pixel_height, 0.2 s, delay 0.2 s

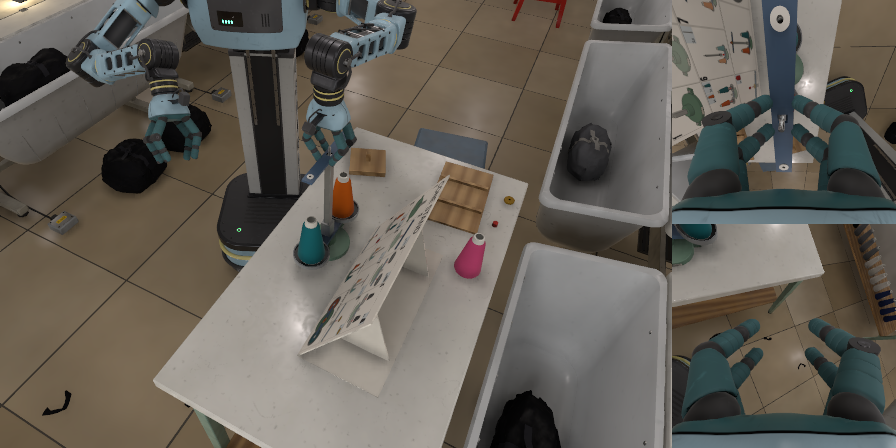R -342 691 821, 16 76 -63, -70 -36 -62, 50, tips 18 -33 131, 19 33 131, -19 33 131, -19 -33 131. L 4 639 778, 2 100 -2, -88 3 47, 17, tips 18 15 130, 19 -19 130, -19 -18 131, -19 16 130. Base. Camera 942, 2 74 67, 100 -3 0

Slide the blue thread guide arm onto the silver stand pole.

R176154251500500500501t500500500i500500500m500501500r500499500 L328153301500500500490t500501500i500501500m500501500r500501500 B500500500
